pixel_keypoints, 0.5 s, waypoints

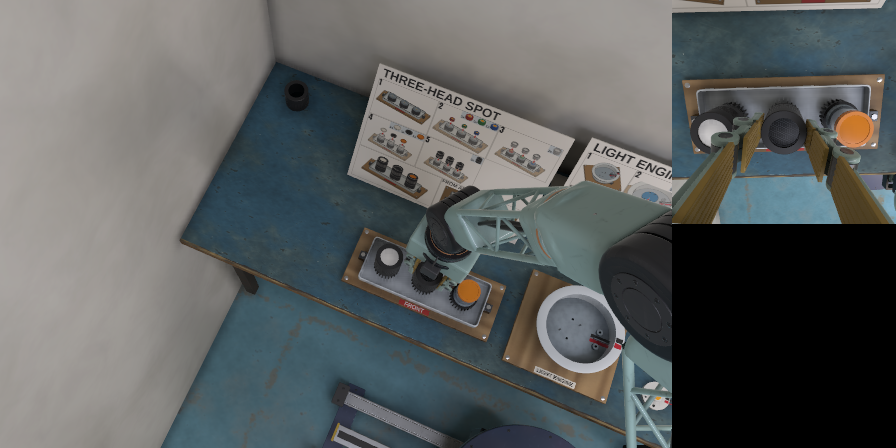R 197 102 1352, -1 32 95, 84 52 -17, 56. Base. Camera 1412, 1 -32 -95

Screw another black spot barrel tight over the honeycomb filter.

R601548501589548504596594498 B500500500
